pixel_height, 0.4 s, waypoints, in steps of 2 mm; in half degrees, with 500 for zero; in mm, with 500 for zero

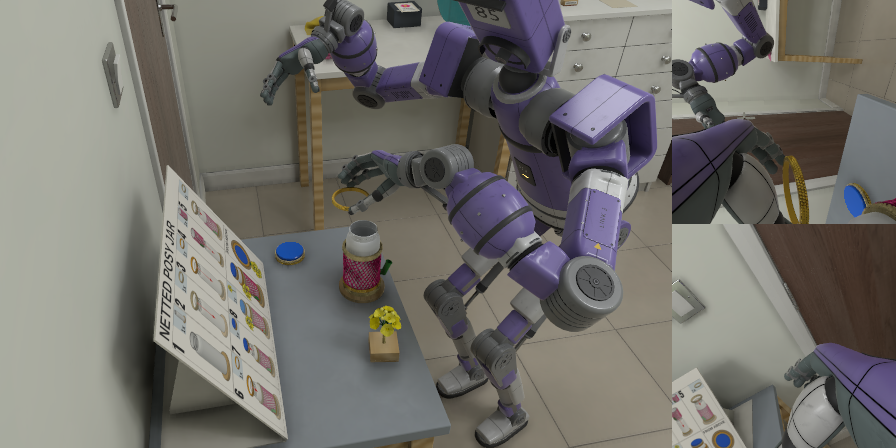R -102 526 1168, -8 51 -86, -95 23 22, 96, tips 15 -12 123, 21 106 124, 4 106 125, -13 107 122. L 30 635 930, -80 60 -3, 7 5 -100, 70, tips 15 -3 124, 21 -90 125, 4 -87 125, -13 -83 122. Camera 1588, 0 60 80, 100 0 0

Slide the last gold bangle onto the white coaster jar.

R289090531 L364211482501507500497t501498500i500503500m500500500r500499500
